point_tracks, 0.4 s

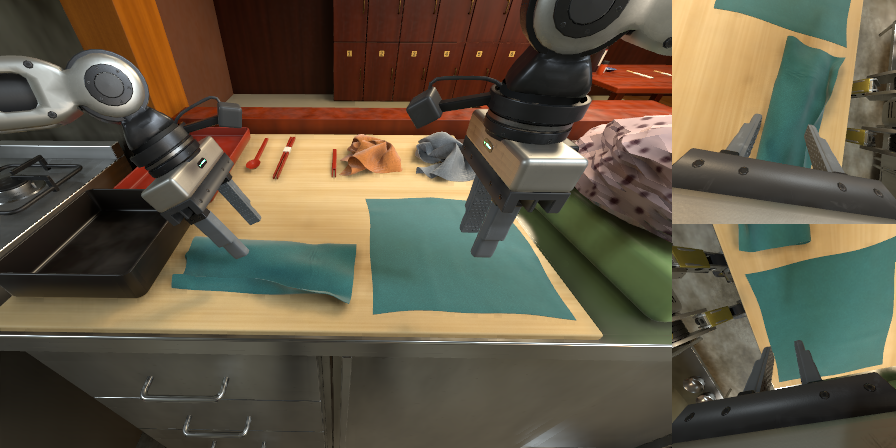R 160 12 321, 0 76 64, 3 -64 76, 30. L -128 10 398, 46 69 55, -3 64 -77, 60. Base. Head 0 40. Camera 315, 0 -77 -64
0: (521.1, 129.6, 0.243)
1: (484.7, 248.9, 0.302)
2: (469.1, 219.2, 0.340)
10: (177.5, 161.1, 0.332)
11: (234.9, 250.8, 0.367)
12: (250.9, 213.0, 0.429)
base: (0.000, 0.000, 0.000)
head: (0.000, 0.697)

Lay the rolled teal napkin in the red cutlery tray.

10: (191.1, 181.9, 0.351)
11: (244.7, 265.1, 0.387)
12: (258.5, 226.9, 0.448)
